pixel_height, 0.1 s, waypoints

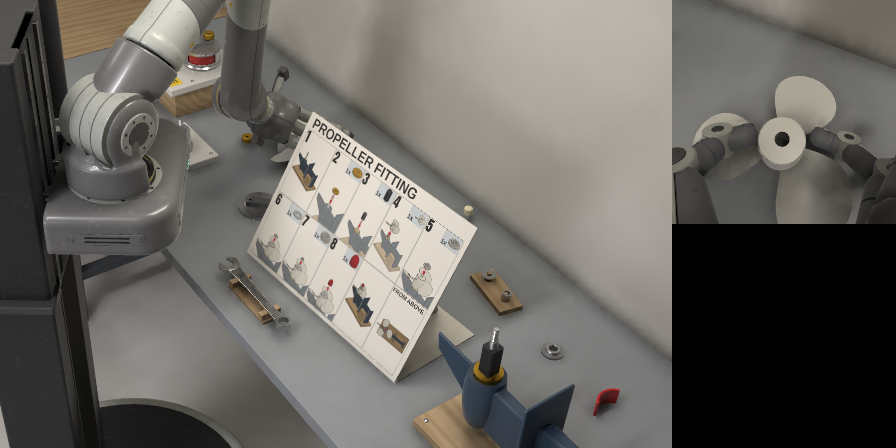R -31 1262 1897, 37 68 63, 86 0 -51, 53, tips 0 -39 161, 30 125 156, 0 37 164, -30 125 157. Base. Camera 1308, 3 62 78, 100 -5 0

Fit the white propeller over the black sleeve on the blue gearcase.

R293129047499500500498t500503499i500501500m500498498r500500500 B500500500
